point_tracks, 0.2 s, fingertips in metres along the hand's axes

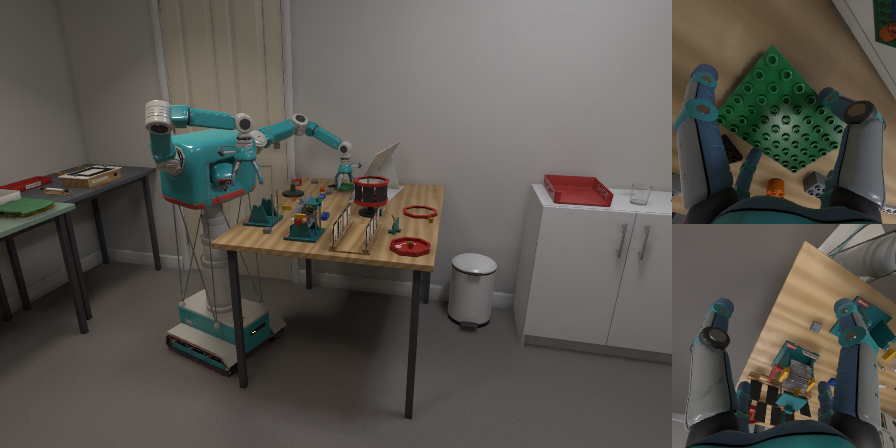R -345 -174 1770, 0 94 34, 53 -29 79, 126, tips 0 -73 123, 72 0 123, 0 72 123, -72 0 123. L 53 -222 2613, 1 94 35, 90 14 -40, 91, tips 0 56 123, 85 0 116, 0 -49 123, -90 0 114. Base. Camera 714, 0 -94 -34
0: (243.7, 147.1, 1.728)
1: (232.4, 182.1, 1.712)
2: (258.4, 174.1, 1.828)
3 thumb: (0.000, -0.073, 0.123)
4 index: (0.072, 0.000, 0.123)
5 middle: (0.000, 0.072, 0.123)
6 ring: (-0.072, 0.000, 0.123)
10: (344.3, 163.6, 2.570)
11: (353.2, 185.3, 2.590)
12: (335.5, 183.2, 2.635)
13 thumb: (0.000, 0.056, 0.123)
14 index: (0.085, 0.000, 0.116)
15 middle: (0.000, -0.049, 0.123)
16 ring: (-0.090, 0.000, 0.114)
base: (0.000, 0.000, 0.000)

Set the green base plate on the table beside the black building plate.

10: (344.1, 164.6, 2.572)
11: (351.9, 186.1, 2.595)
12: (336.4, 184.2, 2.634)
13 thumb: (0.000, 0.051, 0.124)
15 middle: (0.000, -0.041, 0.123)
16 ring: (-0.091, 0.000, 0.113)
